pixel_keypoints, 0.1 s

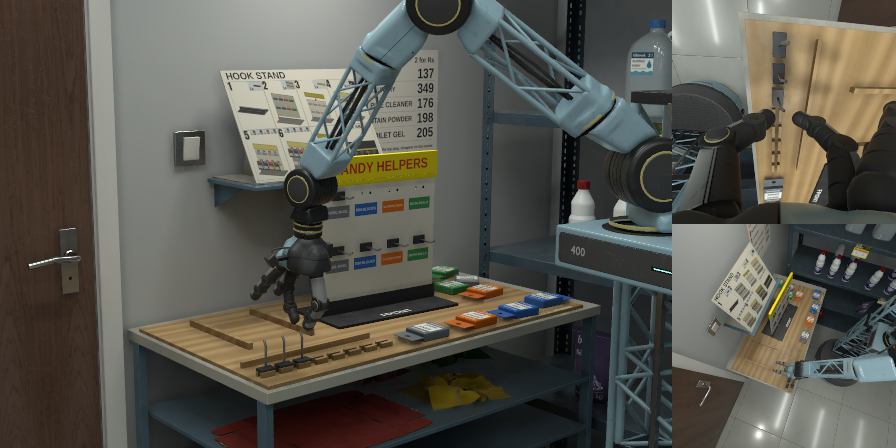R -71 191 2040, -8 96 27, -63 -25 73, 22, tips 0 -24 176, 30 125 157, 0 21 178, -30 125 157. Base. Camera 658, 0 -98 -17

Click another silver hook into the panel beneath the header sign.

R469561501471648501459638501t500500500i500500501m500501500r500500500 B500500500
